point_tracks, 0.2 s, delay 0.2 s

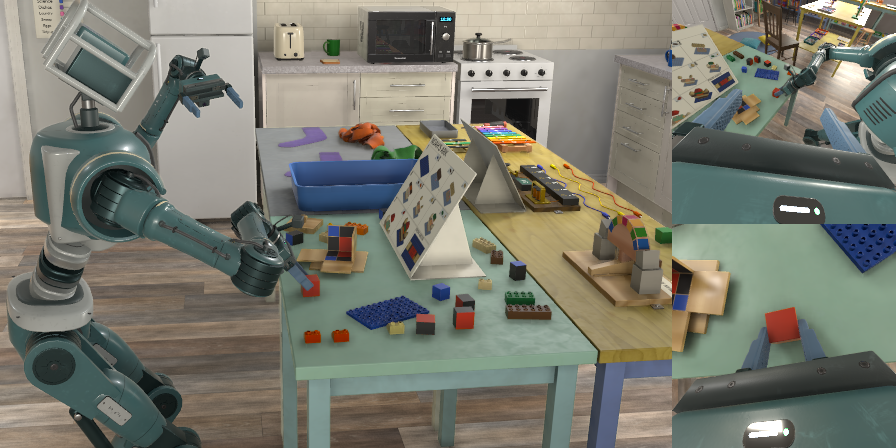R -71 131 1969, 61 69 39, 20 34 -92, 39. L -300 -297 2155, 53 59 -60, -84 26 -48, 110. Base. Camera 797, 1 -95 -32
0: (271.8, 244.0, 1.922)
1: (302.4, 274.2, 1.996)
2: (306.6, 284.3, 1.942)
10: (196.8, 83.3, 2.227)
11: (194.0, 111.5, 2.123)
12: (240.0, 101.7, 2.186)
base: (0.000, 0.000, 0.000)

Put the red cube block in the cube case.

0: (272.1, 235.0, 1.917)
1: (303.0, 266.4, 1.987)
2: (306.8, 275.1, 1.938)
